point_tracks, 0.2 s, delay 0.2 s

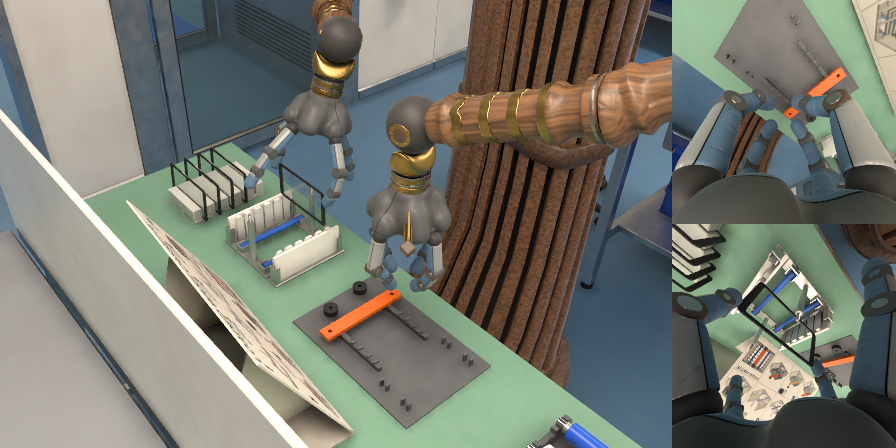R -66 -87 1379, -26 87 41, 63 48 -61, 146, tips 0 -86 179, 127 0 172, 0 80 179, -126 0 171. L 112 81 1163, 1 79 62, -77 40 -50, 37, tips 0 28 179, 28 0 179, 0 -28 178, -28 0 179. Base. Camera 928, 0 -79 -62
0: (316.5, 122.1, 1.330)
1: (277.1, 161.2, 1.430)
2: (327.7, 198.1, 1.329)
3: (0.000, -0.086, 0.179)
4: (0.127, 0.000, 0.172)
5: (0.000, 0.080, 0.179)
6: (-0.126, 0.000, 0.171)
10: (406.9, 214.6, 1.089)
11: (390.2, 279.4, 1.149)
12: (415.0, 264.6, 1.177)
13: (0.000, 0.028, 0.179)
14: (0.028, 0.000, 0.179)
15: (0.000, -0.028, 0.178)
16: (-0.028, 0.000, 0.179)
base: (0.000, 0.000, 0.000)

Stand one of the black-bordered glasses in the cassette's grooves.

0: (315.8, 124.9, 1.334)
1: (278.7, 165.1, 1.430)
2: (324.5, 198.9, 1.338)
3: (0.000, -0.081, 0.179)
5: (0.000, 0.073, 0.179)
6: (-0.127, 0.000, 0.171)
10: (406.9, 214.6, 1.089)
11: (390.1, 279.5, 1.149)
12: (415.2, 264.6, 1.177)
14: (0.028, 0.000, 0.178)
16: (-0.029, 0.000, 0.179)
